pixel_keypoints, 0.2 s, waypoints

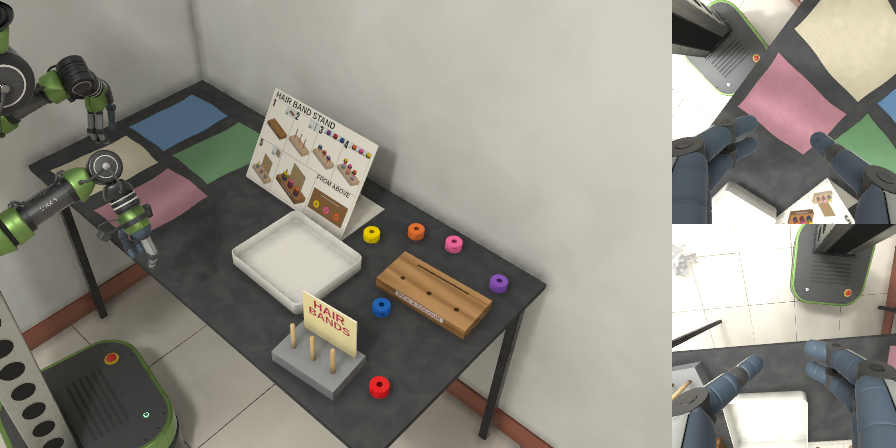R -445 75 1625, 0 73 69, -72 -47 50, 40, tips 0 -29 145, 12 28 147, -12 28 147. L -634 -254 1945, 1 73 68, 15 -68 72, 50, tips 0 34 145, 12 -33 146, -12 -33 146. Base. Camera 2214, 0 -73 -69

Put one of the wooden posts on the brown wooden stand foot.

R298490500317557499301536501t500500500i500500500m500500500 L262307500277352499268372502t500500500i500500500m500500500 B522446514
